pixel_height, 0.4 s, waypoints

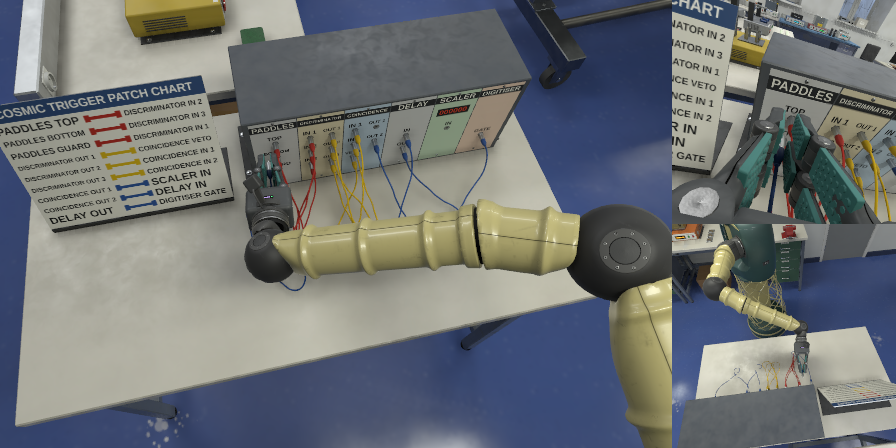R -116 772 493, -12 34 93, 99 0 12, 11. Camera 989, 2 90 44, 100 -2 0

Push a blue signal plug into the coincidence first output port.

R340152228500493500489
